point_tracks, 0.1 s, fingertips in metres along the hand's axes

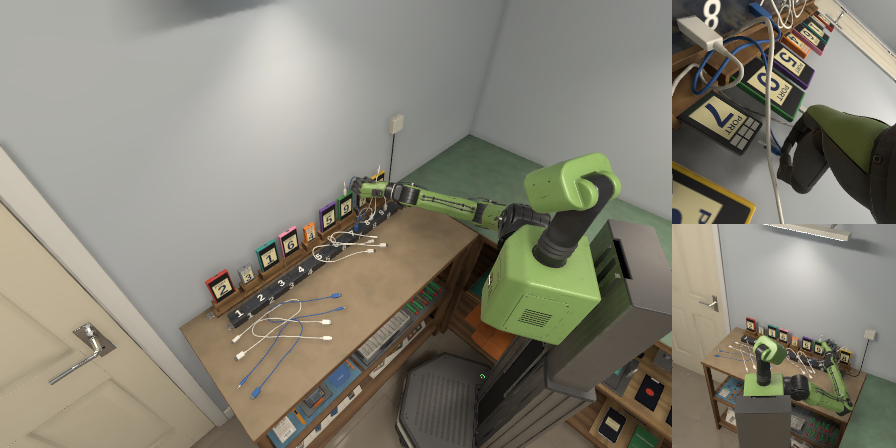R 82 -175 1375, -49 -61 62, -87 36 -33, 0, tips 15 39 107, 19 51 109, 7 45 62, -10 44 55. Base. Camera 1041, -3 -70 -72
0: (372.8, 195.8, 1.300)
1: (358.1, 177.9, 1.378)
2: (353.8, 179.5, 1.372)
3 thumb: (0.015, 0.039, 0.107)
4 index: (0.019, 0.051, 0.109)
5 middle: (0.007, 0.045, 0.062)
6 ring: (-0.010, 0.044, 0.055)
base: (0.000, 0.000, 0.000)

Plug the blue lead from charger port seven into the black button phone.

0: (375.8, 195.6, 1.304)
1: (358.3, 177.8, 1.375)
2: (354.2, 179.6, 1.367)
3 thumb: (0.019, 0.053, 0.098)
4 index: (0.022, 0.038, 0.099)
5 middle: (0.007, 0.046, 0.061)
6 ring: (-0.010, 0.044, 0.056)
